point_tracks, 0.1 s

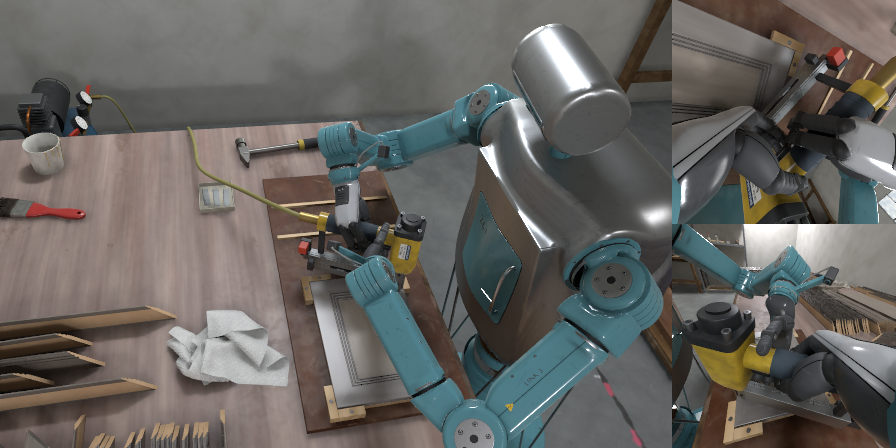R 70 41 1164, 47 75 47, -37 65 -67, 0, tips 14 45 122, 21 52 123, 5 52 122. L 94 37 1147, 31 -66 69, 11 -69 -71, 42, tips 16 -10 124, 21 -67 124, 4 -67 122. Base. Camera 1784, 8 -71 -70
0: (341.8, 198.1, 1.108)
1: (370.5, 239.5, 1.171)
2: (367.3, 246.0, 1.157)
3: (0.014, 0.045, 0.122)
4: (0.021, 0.052, 0.123)
5: (0.005, 0.052, 0.122)
10: (365.1, 284.3, 1.064)
11: (383.7, 230.6, 1.124)
12: (378.6, 251.1, 1.169)
13: (0.016, -0.010, 0.124)
14: (0.021, -0.067, 0.124)
15: (0.004, -0.067, 0.122)
base: (0.000, 0.000, 0.000)

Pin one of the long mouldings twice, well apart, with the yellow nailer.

0: (342.3, 196.8, 1.105)
1: (370.6, 238.2, 1.168)
2: (367.4, 244.8, 1.155)
3: (0.021, 0.066, 0.112)
4: (0.019, 0.034, 0.114)
5: (0.005, 0.049, 0.120)
10: (365.0, 286.6, 1.067)
11: (382.8, 235.6, 1.133)
12: (378.9, 251.7, 1.167)
13: (0.017, -0.041, 0.119)
14: (0.021, -0.059, 0.122)
15: (0.004, -0.068, 0.123)
